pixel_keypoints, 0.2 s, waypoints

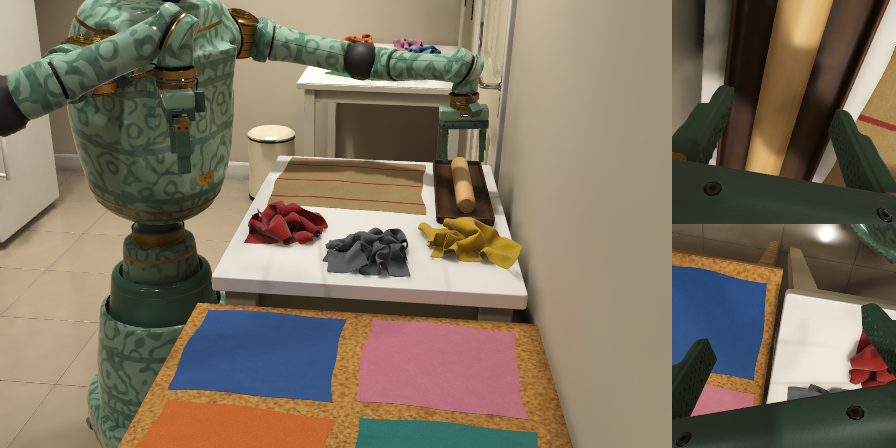R -267 -117 1310, -2 93 37, -29 -36 89, 110. L 300 -159 1804, 5 92 38, -99 1 11, 73. Base. Camera 1461, 2 -92 -38

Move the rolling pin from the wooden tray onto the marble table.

R340294500 L625337504603411504646410504 B500500500
